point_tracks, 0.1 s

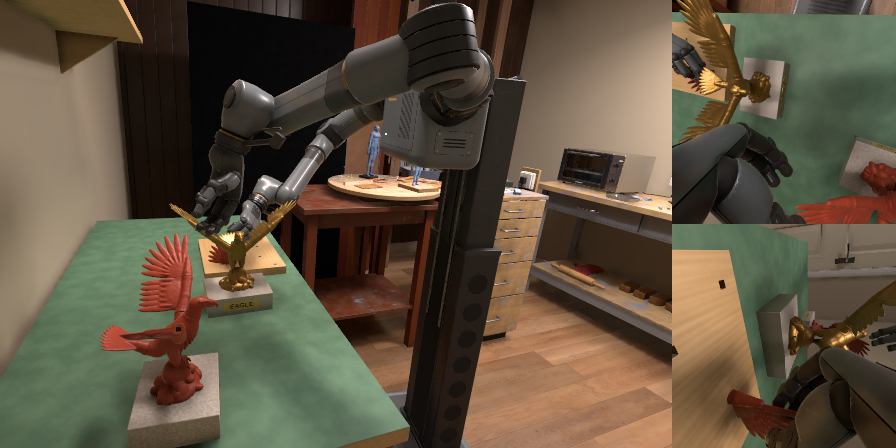R -308 58 1092, -75 65 -11, 39 29 -88, 16, tips 17 29 123, 25 64 124, 6 61 125, -13 40 67. L -238 -8 686, -44 77 -47, 8 -49 -87, 40, tips 17 -18 123, 26 -75 124, 6 -75 125, -13 -40 66. Base. Camera 476, 7 -96 -29
0: (259.8, 215.9, 1.106)
1: (226.7, 241.0, 1.108)
2: (228.5, 245.3, 1.076)
3: (0.017, 0.029, 0.123)
4: (0.025, 0.064, 0.124)
5: (0.006, 0.061, 0.125)
6: (-0.013, 0.040, 0.067)
10: (239.7, 171.5, 0.742)
11: (198.8, 209.7, 0.659)
12: (206.3, 226.4, 0.712)
13: (0.017, -0.018, 0.123)
14: (0.026, -0.075, 0.124)
15: (0.006, -0.075, 0.125)
16: (-0.013, -0.040, 0.066)
base: (0.000, 0.000, 0.000)

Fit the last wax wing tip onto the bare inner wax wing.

0: (259.8, 216.9, 1.107)
1: (226.9, 242.4, 1.106)
2: (228.3, 245.9, 1.080)
3: (0.017, 0.033, 0.123)
4: (0.025, 0.059, 0.124)
5: (0.006, 0.056, 0.125)
6: (-0.013, 0.041, 0.066)
10: (239.7, 171.5, 0.742)
11: (198.7, 209.7, 0.659)
12: (206.3, 226.4, 0.712)
14: (0.026, -0.076, 0.124)
